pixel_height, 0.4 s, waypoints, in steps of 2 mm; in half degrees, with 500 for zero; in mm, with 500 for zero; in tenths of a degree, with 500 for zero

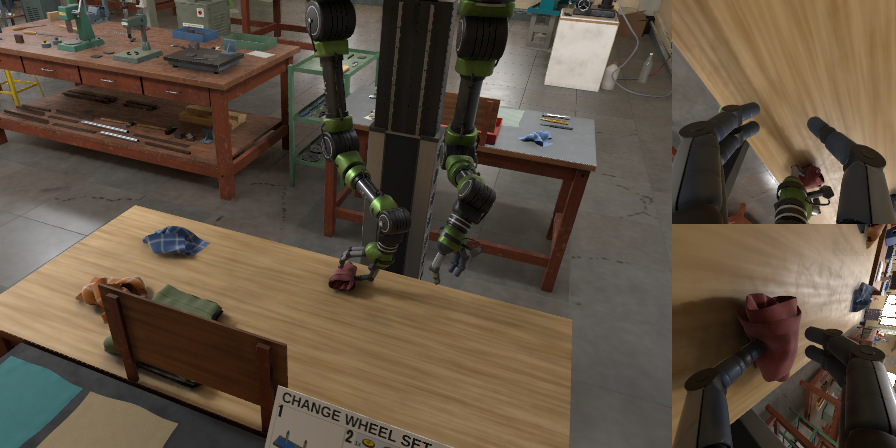R 73 977 1295, -73 66 18, -64 -75 15, 46, tips 0 -32 145, 12 31 146, -12 31 147. L 328 859 1132, 0 100 0, -78 0 -62, 52, tips 0 35 145, 12 -34 146, -12 -35 146. Base. Camera 1832, 2 53 85, 100 -3 0

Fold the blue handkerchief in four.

R353269430500500500501t500500500i500500500m500500500 L445273487500500500499t500500500i500499500m500500500 B500501500
